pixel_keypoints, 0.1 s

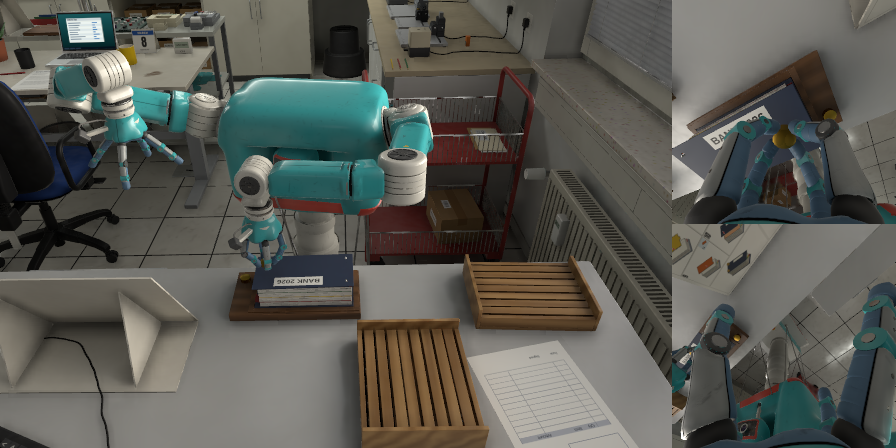R -438 -125 1104, 4 81 58, 0 -58 81, 126, tips 0 -72 124, 96 0 109, 0 72 124, -96 0 109. L -156 83 1115, 2 82 57, -96 18 -22, 19, tips 0 16 123, 15 0 123, 0 -16 123, -17 0 123. Base. Camera 1583, -2 -82 -57

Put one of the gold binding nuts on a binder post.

R286338500t500501500i500500500m500500500r501500500 L438488496439558494447551498t500488494i482500490m500519490r519500490 B500500500
